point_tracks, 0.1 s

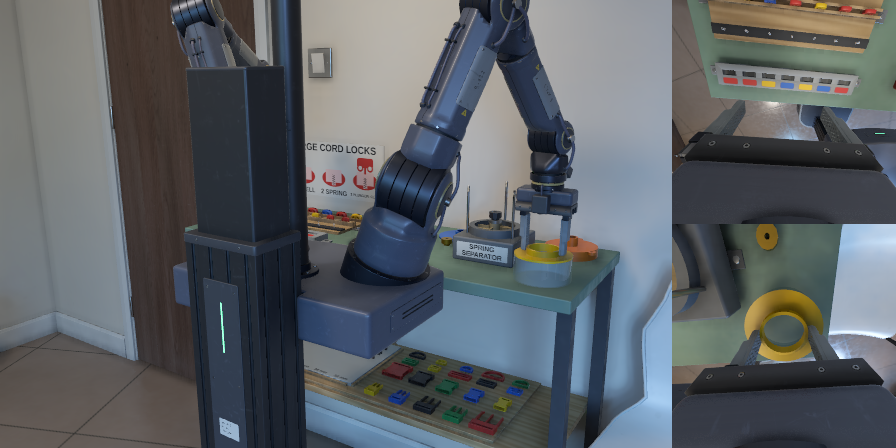R 425 45 1316, 2 97 25, 81 13 -57, 67. L -205 -168 1697, 2 97 24, 81 13 -57, 110. Base. Camera 442, -2 -97 -24
0: (546.3, 187.6, 1.286)
1: (521.9, 242.1, 1.340)
2: (564.2, 248.4, 1.291)
10: (255.3, 113.4, 1.668)
11: (276.1, 161.1, 1.659)
12: (239.6, 157.7, 1.734)
base: (0.000, 0.000, 0.000)

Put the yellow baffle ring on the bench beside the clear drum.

0: (546.3, 187.5, 1.286)
1: (518.8, 241.5, 1.344)
2: (567.5, 248.8, 1.287)
10: (255.2, 113.4, 1.667)
11: (276.1, 161.1, 1.659)
12: (239.6, 157.6, 1.734)
